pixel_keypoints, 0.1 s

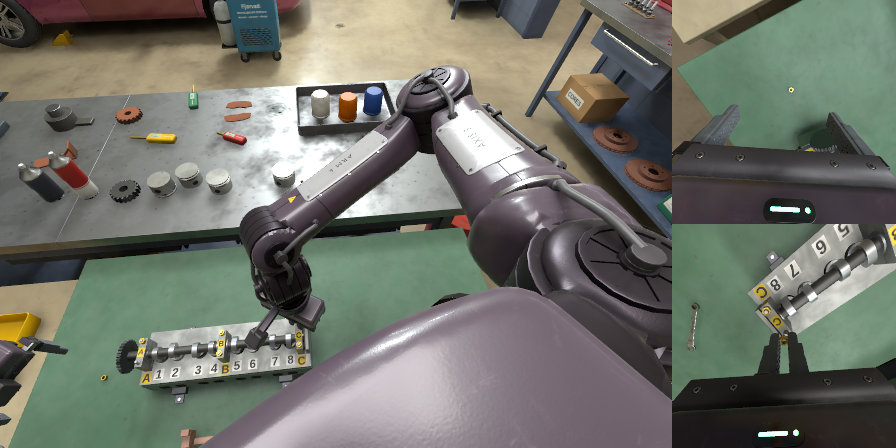R -79 200 633, 0 58 81, -90 -36 25, 9. L -540 280 544, -10 46 88, 42 -79 46, 110. Base. Head -36 54. Camera 792, 0 -59 -81

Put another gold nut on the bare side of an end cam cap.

R454610512465647512457640508 L137734500 B500500500
